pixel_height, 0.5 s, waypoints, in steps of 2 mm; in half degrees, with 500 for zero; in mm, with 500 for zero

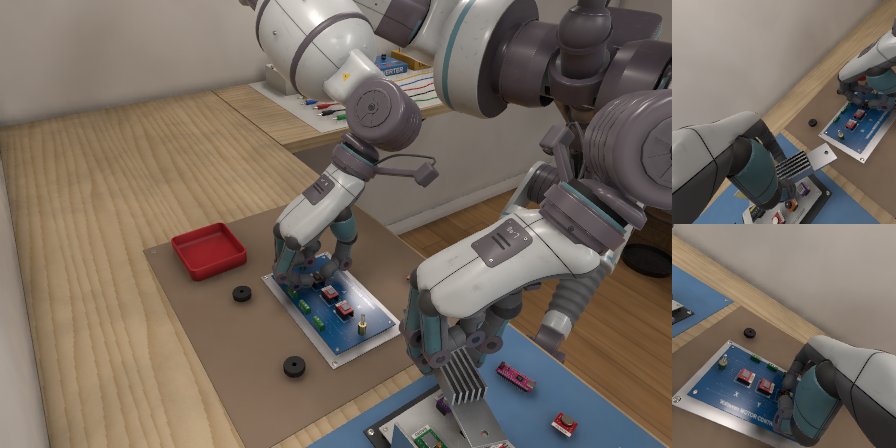R -23 452 511, 0 100 1, -88 1 -48, 4, tips 24 39 133, 27 73 135, 9 54 93. L 120 364 304, 1 100 -1, 97 0 24, 14, tips 21 -33 153, 23 -81 155, 9 -55 79. Camera 1322, 1 57 82, 100 -2 0

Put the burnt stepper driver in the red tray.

R313280434500500500496t501504499i501493499m500500497 L450354479500500500486t505473492i505526491m500499500
